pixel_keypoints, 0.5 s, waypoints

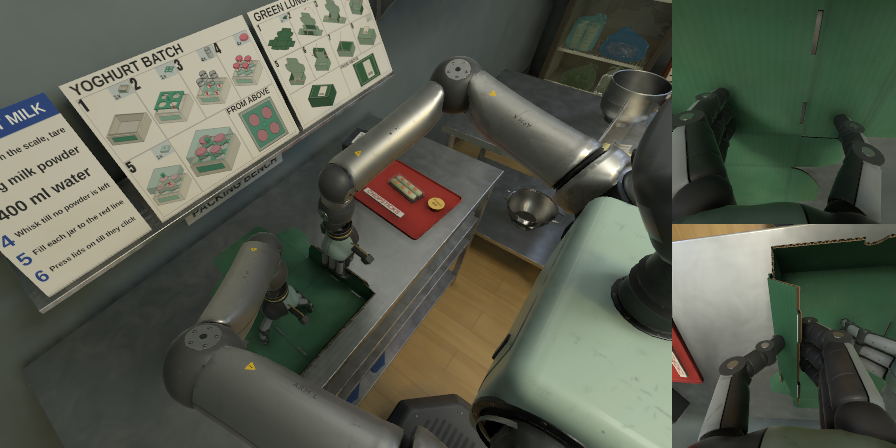R 21 104 914, 9 61 79, -65 64 -41, 0, tips 0 -7 144, 23 9 147, 0 9 147, -23 9 146. L -133 255 934, 4 65 76, -68 57 -46, 119, tips 0 69 144, 23 -68 146, 0 -68 147, -23 -68 147. Base. Camera 886, -4 -65 -76

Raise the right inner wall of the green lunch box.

R521492526523532521517542516t500497500i500503500m500503500r500503500 L442616513431674514468623509t500496501i500502501m500500500r500500500 B500500500
